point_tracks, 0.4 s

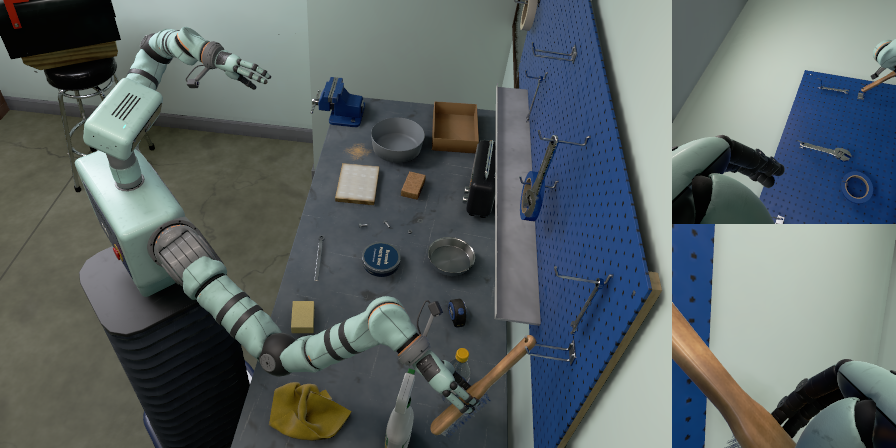R 246 314 1129, 74 55 39, 11 47 -87, 25, tips 14 20 104, 18 58 106, 4 58 105. L -187 -341 1483, 80 47 37, -40 -3 91, 81, tips 13 10 103, 18 -89 104, 3 -90 105. Camera 1537, -1 -69 -73
0: (424.1, 364.1, 1.082)
1: (465.1, 385.5, 1.148)
2: (472.5, 403.3, 1.109)
3: (0.014, 0.020, 0.104)
4: (0.018, 0.058, 0.106)
5: (0.004, 0.058, 0.105)
10: (213.9, 53.5, 1.439)
11: (251.7, 85.4, 1.529)
12: (263.7, 77.8, 1.437)
13: (0.013, 0.010, 0.103)
14: (0.018, -0.089, 0.104)
15: (0.003, -0.090, 0.105)

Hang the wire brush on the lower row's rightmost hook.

0: (427.7, 367.7, 1.122)
1: (477.6, 387.4, 1.167)
2: (480.4, 399.9, 1.141)
3: (0.013, 0.031, 0.102)
4: (0.018, 0.050, 0.103)
5: (0.003, 0.054, 0.104)
10: (213.8, 53.6, 1.438)
11: (251.6, 85.5, 1.529)
12: (263.6, 77.9, 1.437)
15: (0.003, -0.089, 0.105)
